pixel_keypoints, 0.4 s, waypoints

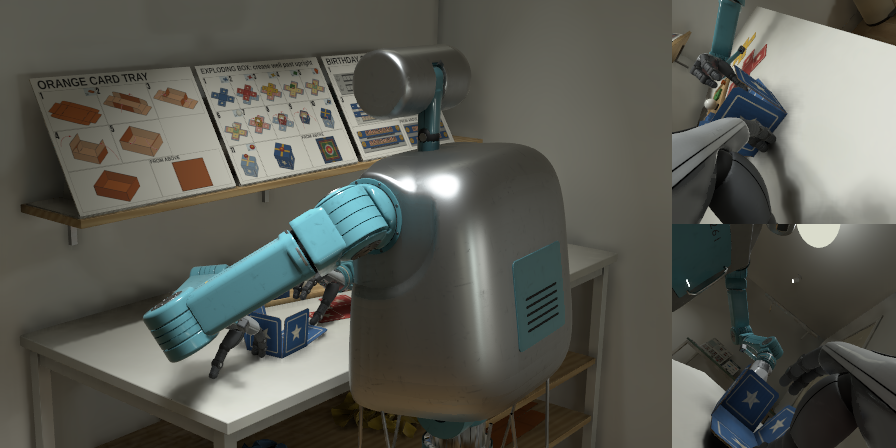R -60 179 2147, -44 70 -56, -29 -70 -65, 70, tips 15 4 124, 21 90 125, 4 89 125. L -194 278 1957, -18 94 30, -52 17 -84, 96, tips 15 28 114, 21 -121 114, 3 -121 115. Base. Camera 740, 1 -97 -24

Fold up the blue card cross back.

R495552496475631494463588495t500500500i500500500m500500500 L410630501383725500418702500t500500500i500500501m501498500 B500500500
